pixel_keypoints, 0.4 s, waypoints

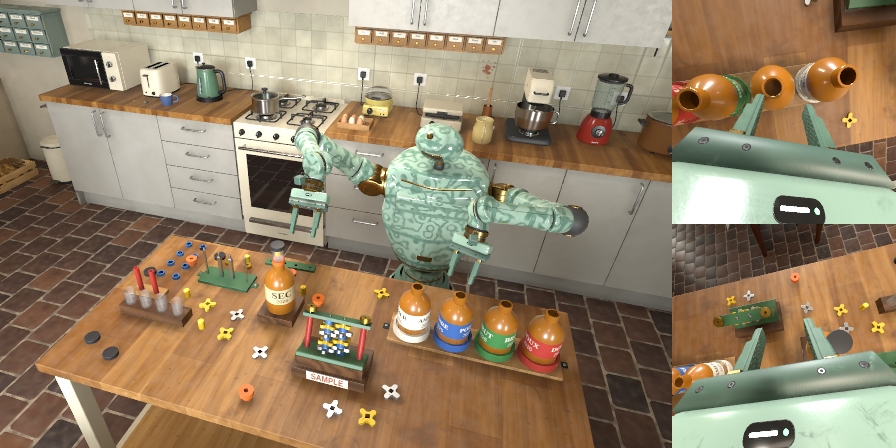R -98 22 1331, -20 97 -16, -97 -17 20, 54. L 375 156 1359, -25 94 24, -80 -34 49, 54. Base. Camera 1106, 2 -84 -54

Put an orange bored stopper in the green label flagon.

R475452500 L636521500 B511389500
